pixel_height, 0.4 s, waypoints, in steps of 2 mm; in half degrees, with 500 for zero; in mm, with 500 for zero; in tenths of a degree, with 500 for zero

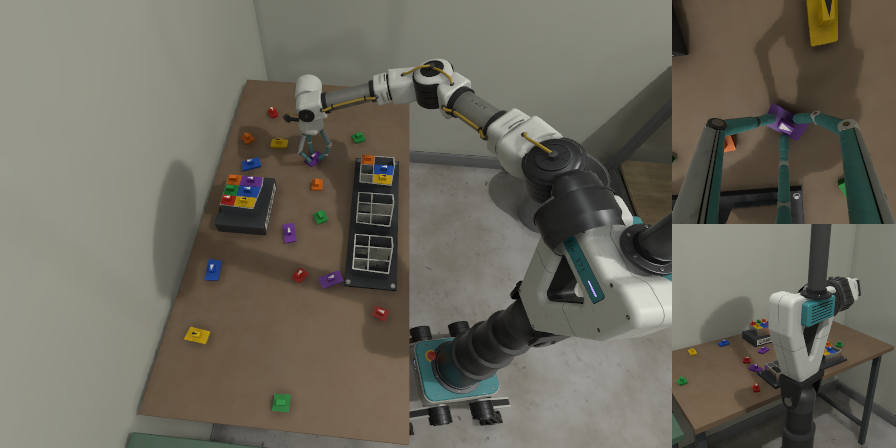R -79 1059 901, 0 100 0, 66 0 75, 31, tips 0 -22 199, 19 11 199, -19 11 199. Base. Camera 1946, 0 86 50, 100 0 0

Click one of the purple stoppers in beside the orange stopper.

R313156443500500500491t500504500i496498500m504498500 B500500500
